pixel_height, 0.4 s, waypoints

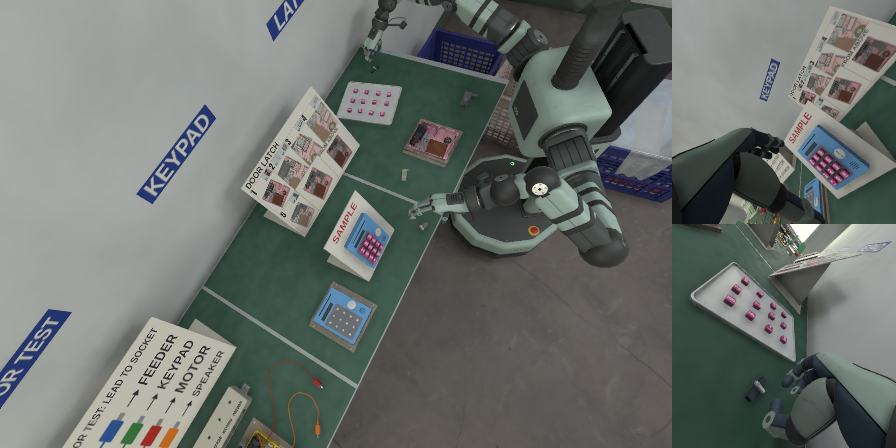R -36 1045 1151, -4 100 1, -72 -2 -69, 9, tips 14 24 90, 15 55 91, 5 37 62, -9 34 56. L 90 857 348, -48 86 -19, 88 46 -15, 81, tips 13 10 103, 18 -89 104, 3 -89 105, -11 -90 102. Base. Camera 1093, -17 91 37, 98 19 0

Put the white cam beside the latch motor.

R373067012499497496500t500500500i500500500m500500500r500500500 L427216235500500500500 B500500500
